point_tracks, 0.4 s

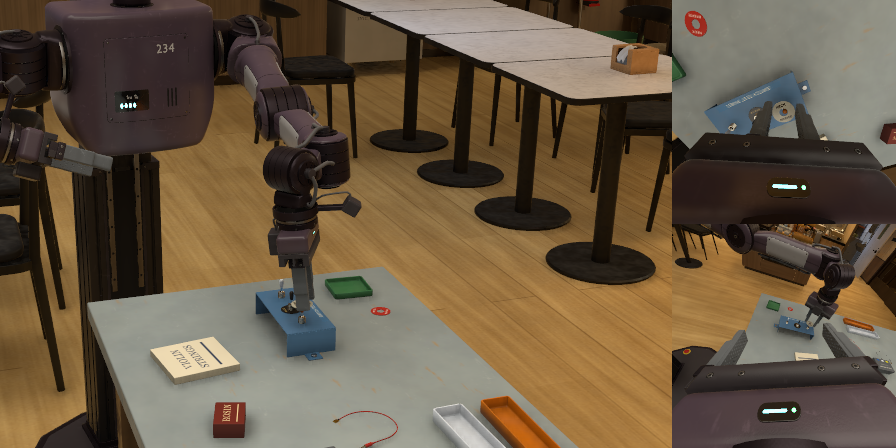R -373 -90 1724, 88 23 42, 44 -2 -90, 110. L -48 115 1749, 9 94 32, -13 34 -93, 33. Camera 1606, 2 -94 -34
0: (15.2, 144.1, 1.673)
1: (83.0, 167.5, 1.782)
2: (103.5, 161.5, 1.665)
10: (296.2, 224.1, 1.710)
11: (301.4, 303.2, 1.724)
12: (306.8, 289.8, 1.774)

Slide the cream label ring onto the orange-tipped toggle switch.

0: (15.4, 144.0, 1.673)
1: (83.2, 167.6, 1.782)
2: (103.7, 161.5, 1.665)
10: (295.9, 234.2, 1.715)
11: (301.5, 312.2, 1.732)
12: (306.2, 300.1, 1.776)
